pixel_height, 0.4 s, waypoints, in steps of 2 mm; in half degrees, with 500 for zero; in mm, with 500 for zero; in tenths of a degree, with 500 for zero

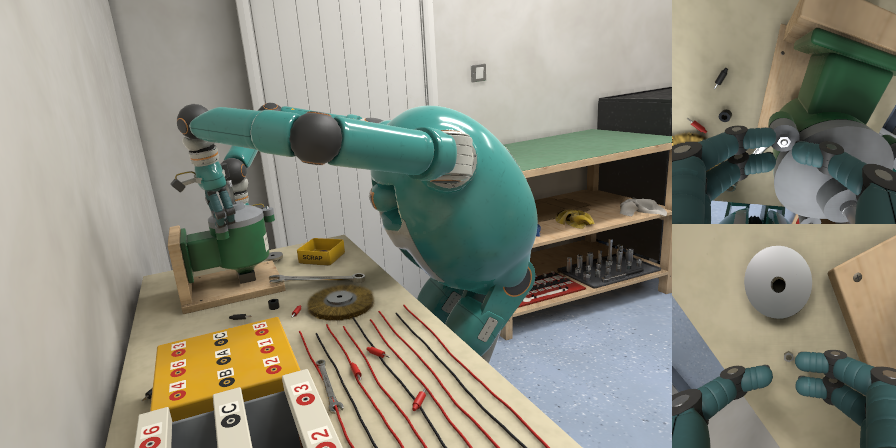R -303 453 1295, 1 100 1, -12 1 -99, 18, tips 0 -18 130, 12 17 130, -12 17 130. L -293 294 1060, 3 99 13, -48 -10 87, 13, tips 0 15 130, 12 -15 131, -12 -14 130. Base. Camera 1282, -3 29 96, 99 12 0

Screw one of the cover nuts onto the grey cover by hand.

R247252414500499500501t500500500i500500500m500500500 L220223493496393486500t500501500i500500500m500501500 B500500500
